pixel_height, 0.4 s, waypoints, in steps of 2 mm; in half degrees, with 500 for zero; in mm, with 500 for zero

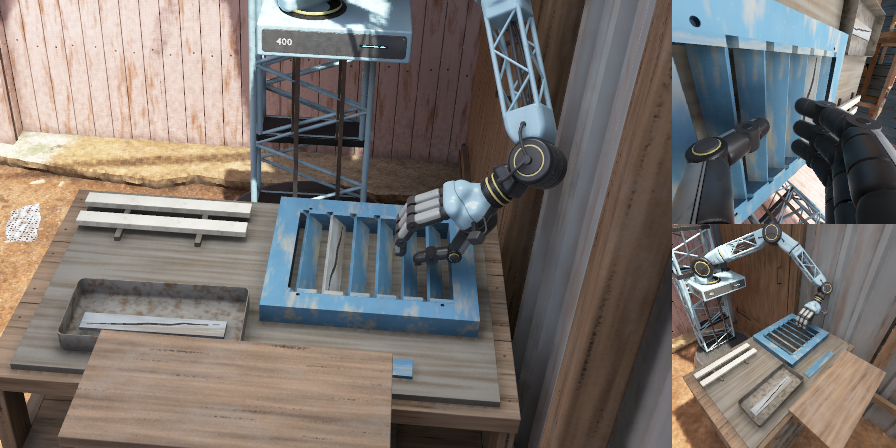R 186 1023 1342, -71 70 5, -70 -71 6, 29, tips 0 -31 177, 30 21 178, 0 22 178, -30 21 178. Camera 1866, 2 59 81, 100 -4 0

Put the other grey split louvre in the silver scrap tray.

R387224438489495461493t500507499i500500500m500500500r500500500
